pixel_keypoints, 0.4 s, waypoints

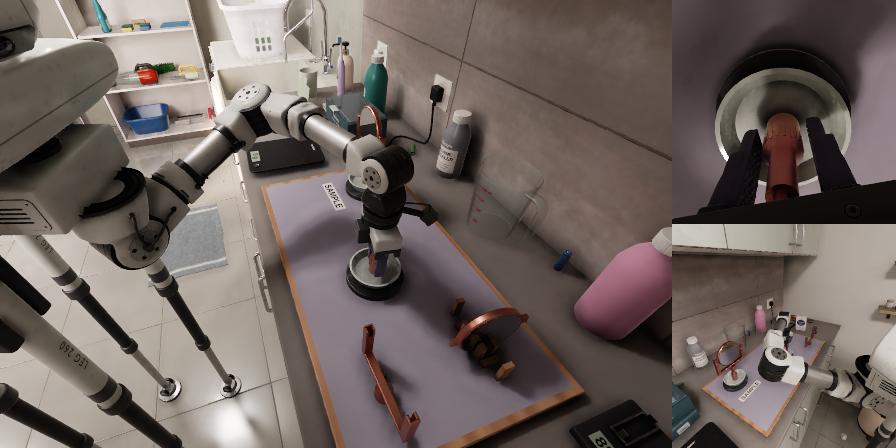R 82 79 663, 0 74 68, 16 67 -73, 37. Base. Camera 572, -1 -74 -67

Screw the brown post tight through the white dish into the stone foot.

R544490500526549483551562517 B500500500
